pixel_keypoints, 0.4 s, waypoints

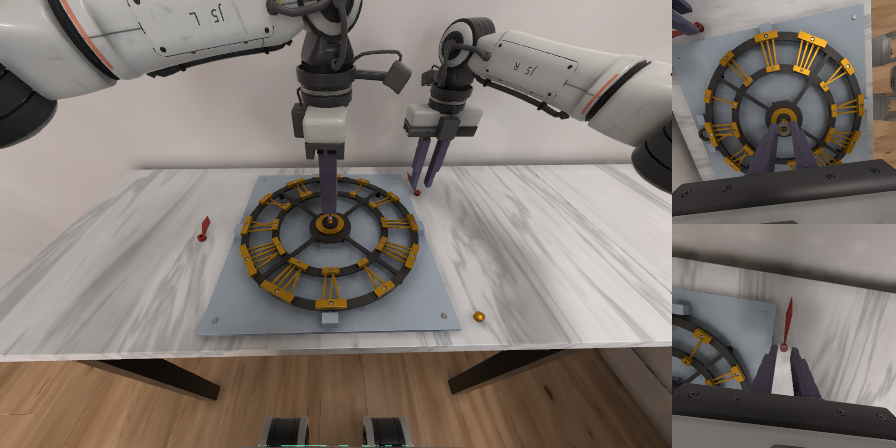R 205 -103 538, 0 70 72, 100 -2 2, 23. L -11 -42 403, 0 70 72, -3 72 -70, 23. Base. Head 0 46. Camera 354, 0 -70 -72

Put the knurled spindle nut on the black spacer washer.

R600361500 L491372514492476522493460500 B500500500 E500500
